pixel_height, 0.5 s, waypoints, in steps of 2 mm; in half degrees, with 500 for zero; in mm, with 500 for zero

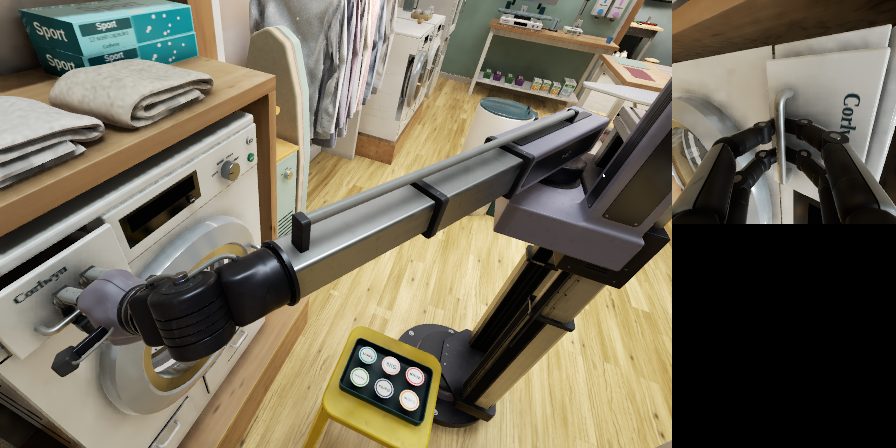R -314 429 288, -81 48 34, -44 -88 19, 0, tips 18 -8 145, 18 1 143, -18 2 143, -18 -5 145. Camera 1529, 7 65 76, 99 -11 0

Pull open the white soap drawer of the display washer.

R131326551500500501500t500517491i500479488m500480487r500525485
